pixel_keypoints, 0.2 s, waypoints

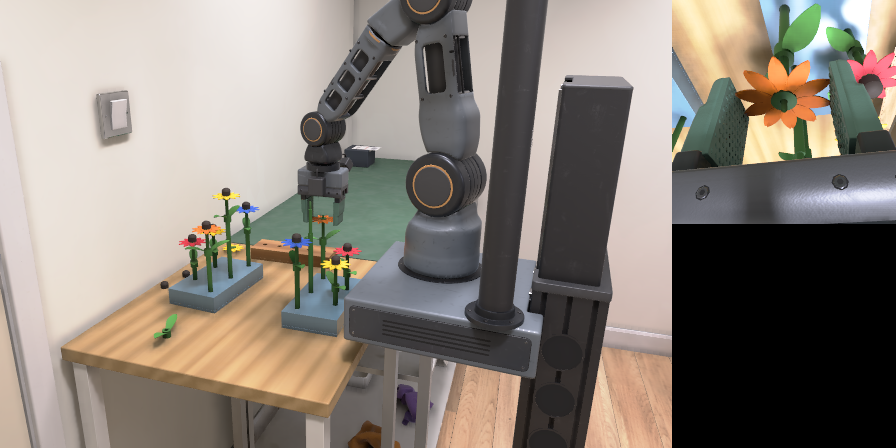R -27 -16 1213, -1 95 31, 95 11 -30, 56. Base. Camera 544, 1 -95 -31

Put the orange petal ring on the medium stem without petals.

R486404500467484501506490498 B500500500
